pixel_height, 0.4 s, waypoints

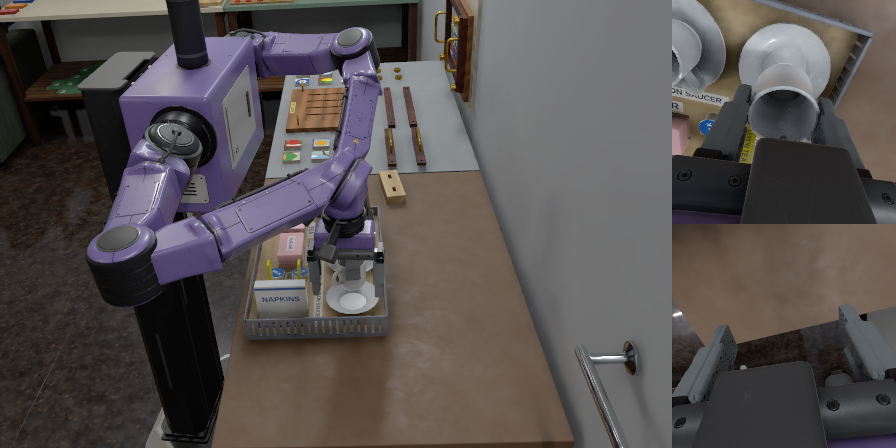R -15 709 870, 0 100 0, 99 0 -10, 94. L -8 806 1059, 0 100 0, 7 0 -100, 57. Base. Camera 937, -3 56 83, 100 5 0

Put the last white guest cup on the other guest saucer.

R346285228 L350277097500499500494 B500500500
